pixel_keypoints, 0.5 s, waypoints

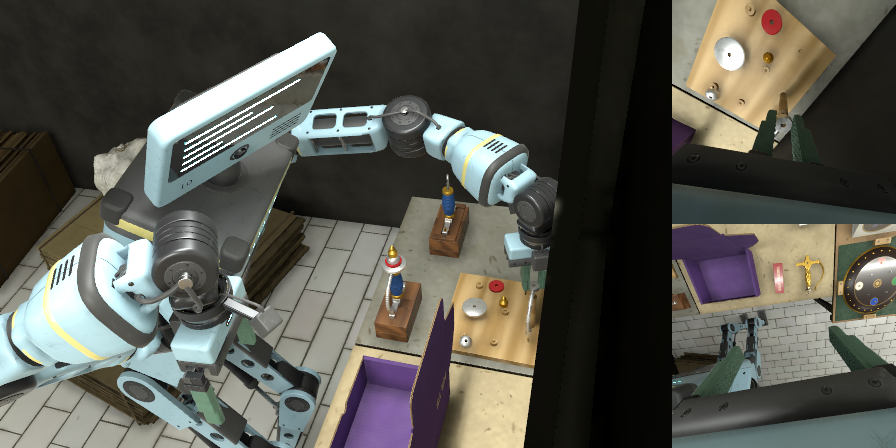R -131 186 883, 13 74 65, -23 66 -71, 110. L 390 115 1397, 13 74 66, 99 -13 -5, 20. Base. Camera 1187, -13 -75 -65

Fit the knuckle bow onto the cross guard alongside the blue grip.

R371626500 L668446534674513532659516532 B500500500
